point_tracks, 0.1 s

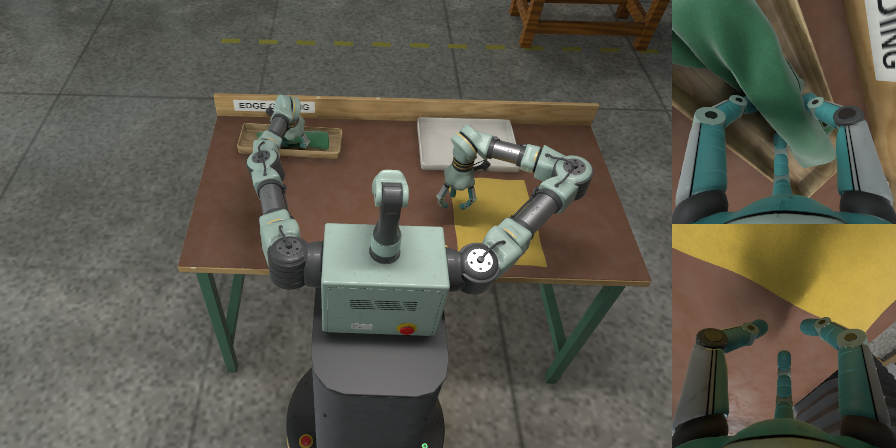R 359 -70 1712, -1 64 77, -8 76 -64, 43, tips 0 -29 146, 26 15 147, -25 15 147. L -146 -303 1986, 3 25 97, 6 -97 24, 53, tips 0 31 151, 28 -23 147, -28 -22 147. Base. Camera 1360, 1 -64 -77
0: (459.5, 171.9, 1.620)
1: (452.0, 192.4, 1.732)
2: (453.2, 207.6, 1.692)
3: (0.000, -0.029, 0.146)
4: (0.026, 0.015, 0.147)
5: (-0.025, 0.015, 0.147)
10: (290.1, 123.2, 1.870)
11: (294.5, 127.8, 1.995)
12: (292.8, 147.0, 1.977)
13: (0.000, 0.031, 0.151)
14: (0.028, -0.023, 0.147)
15: (-0.028, -0.022, 0.147)
base: (0.000, 0.000, 0.000)

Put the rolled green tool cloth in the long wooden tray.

0: (459.6, 171.9, 1.620)
1: (452.1, 192.4, 1.732)
2: (453.2, 207.7, 1.691)
10: (290.2, 123.2, 1.872)
11: (294.3, 129.6, 1.995)
12: (293.0, 144.9, 1.981)
13: (0.000, 0.019, 0.148)
14: (0.028, -0.016, 0.146)
15: (-0.028, -0.016, 0.146)
